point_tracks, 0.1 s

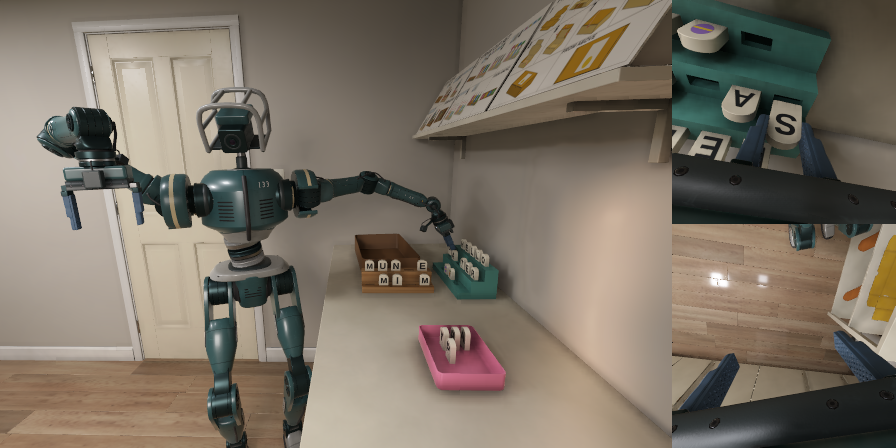R -506 -6 678, 3 98 22, 95 -9 30, 110. L 514 97 1361, 45 88 18, 3 -22 98, 35. Base. Camera 1315, -2 -98 -21
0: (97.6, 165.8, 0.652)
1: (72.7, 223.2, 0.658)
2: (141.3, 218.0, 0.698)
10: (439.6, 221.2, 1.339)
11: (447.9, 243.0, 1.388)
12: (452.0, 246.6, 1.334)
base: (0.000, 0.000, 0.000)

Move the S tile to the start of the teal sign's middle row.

0: (97.6, 165.7, 0.652)
1: (72.7, 223.2, 0.658)
2: (141.3, 218.0, 0.698)
10: (439.3, 221.5, 1.339)
11: (448.0, 243.6, 1.383)
12: (451.4, 246.4, 1.339)
